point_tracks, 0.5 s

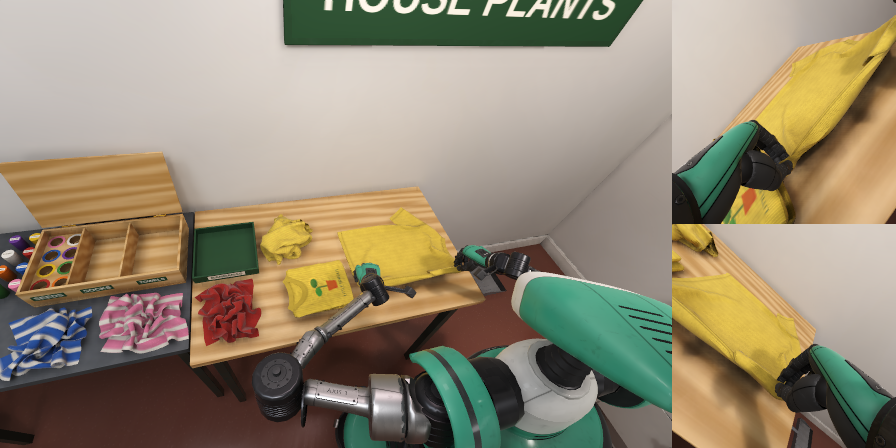R 429 151 1062, -13 58 81, -35 -79 50, 0, tips 18 47 122, 19 60 127, 5 53 124, -12 50 122, -27 51 109. L 108 203 1022, -10 58 81, -9 81 -58, 0, tips 17 -45 122, 16 -60 126, 4 -54 124, -12 -50 122, -28 -53 109. Base. Camera 971, 10 -64 -76
0: (476.5, 249.1, 0.965)
1: (460.7, 269.2, 1.057)
2: (457.5, 264.2, 1.067)
3: (0.018, 0.047, 0.122)
4: (0.019, 0.060, 0.127)
5: (0.005, 0.053, 0.124)
6: (-0.012, 0.050, 0.122)
7: (-0.027, 0.051, 0.109)
10: (374.9, 267.4, 0.925)
11: (367.5, 286.8, 1.016)
12: (367.6, 281.3, 1.028)
13: (0.017, -0.045, 0.122)
14: (0.016, -0.060, 0.126)
15: (0.004, -0.054, 0.124)
16: (-0.012, -0.050, 0.122)
17: (-0.028, -0.053, 0.109)
base: (0.000, 0.000, 0.000)

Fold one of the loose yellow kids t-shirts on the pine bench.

0: (475.4, 258.2, 0.974)
1: (461.3, 279.2, 1.062)
2: (457.7, 274.3, 1.073)
3: (0.019, 0.072, 0.109)
4: (0.020, 0.037, 0.117)
5: (0.005, 0.045, 0.120)
10: (375.6, 273.9, 0.934)
11: (368.2, 294.5, 1.021)
12: (368.3, 289.1, 1.033)
13: (0.020, -0.071, 0.108)
14: (0.019, -0.038, 0.117)
15: (0.005, -0.046, 0.120)
